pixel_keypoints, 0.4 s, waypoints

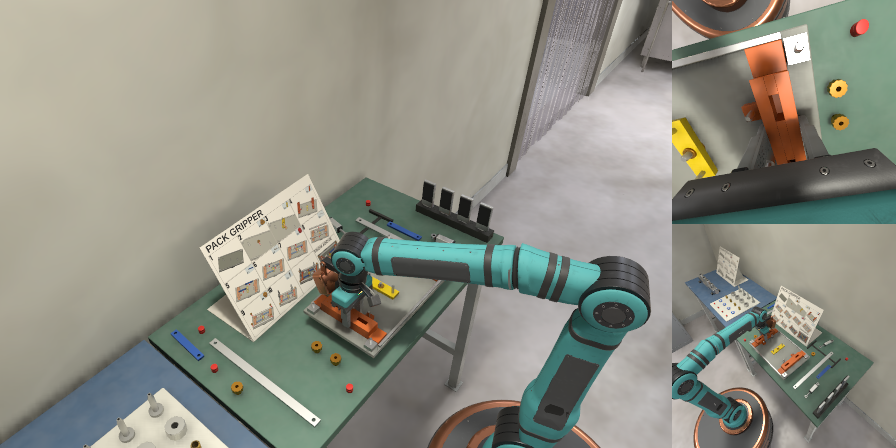R 43 244 1356, 2 78 63, -64 49 -59, 40. Base. Camera 1130, -2 -77 -63

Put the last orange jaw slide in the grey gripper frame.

R515589501524624504507650498 B500500500
